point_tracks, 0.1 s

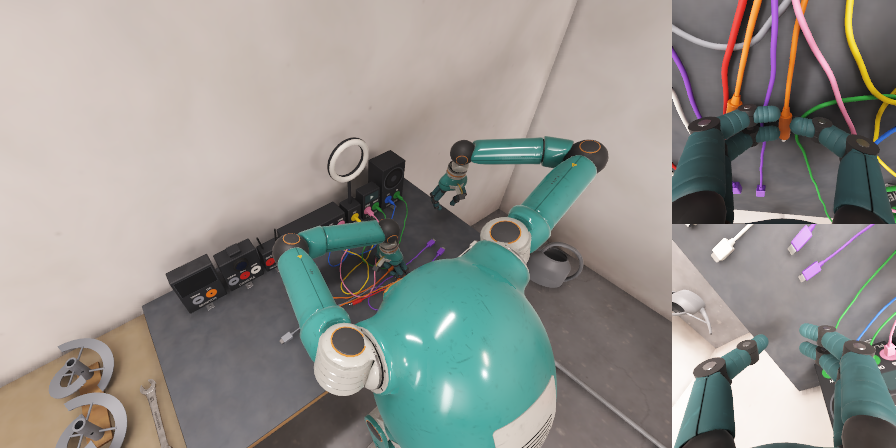R 380 -72 1219, 4 59 81, -98 16 -7, 34, tips 0 -26 146, 12 25 146, -12 25 147. L 190 158 1212, 17 59 79, -73 -46 51, 9, tips 0 14 129, 12 -12 131, -12 -11 131. Base. Camera 994, -6 -69 -72
0: (452.8, 178.4, 1.122)
1: (452.2, 201.1, 1.221)
2: (437.1, 203.5, 1.218)
3: (0.000, -0.026, 0.146)
4: (0.012, 0.025, 0.146)
5: (-0.012, 0.025, 0.147)
10: (388.5, 250.5, 1.118)
11: (387.0, 266.9, 1.220)
12: (393.7, 271.3, 1.205)
13: (0.000, 0.014, 0.129)
14: (0.012, -0.012, 0.131)
15: (-0.012, -0.011, 0.131)
base: (0.000, 0.000, 0.000)

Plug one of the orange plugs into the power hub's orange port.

0: (452.7, 178.4, 1.123)
1: (452.2, 201.1, 1.222)
2: (437.0, 203.5, 1.218)
3: (0.000, -0.027, 0.146)
10: (388.3, 250.9, 1.120)
11: (387.8, 267.9, 1.219)
12: (392.5, 271.0, 1.209)
13: (0.000, -0.002, 0.118)
14: (0.012, 0.002, 0.122)
15: (-0.012, 0.003, 0.123)
